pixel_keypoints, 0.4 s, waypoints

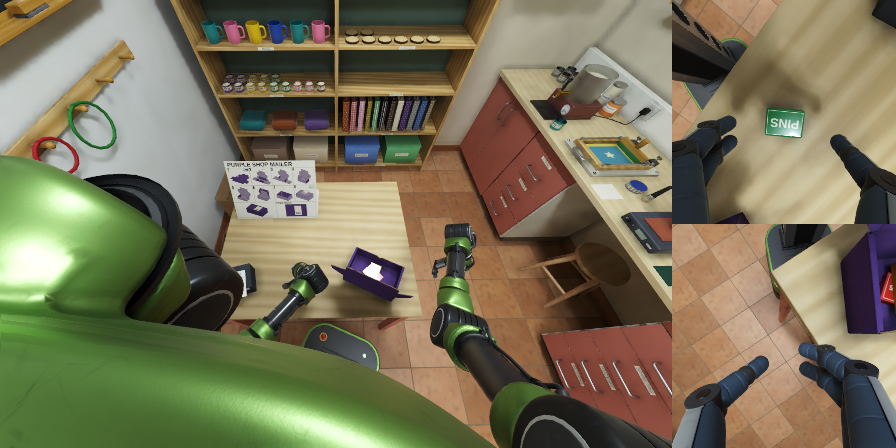R 435 212 916, -19 65 73, -88 -45 16, 32, tips 0 -25 145, 12 24 147, -12 24 147. L -142 258 937, -14 58 80, -57 -71 41, 102, tips 0 60 145, 12 -59 147, -12 -59 147. Base. Camera 1812, 0 -50 -86

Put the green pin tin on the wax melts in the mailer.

R622552500610579501600572499t500500500i500500500m500500500 L466575509459576506472609511t500495500i500504500m500504500 B500500500
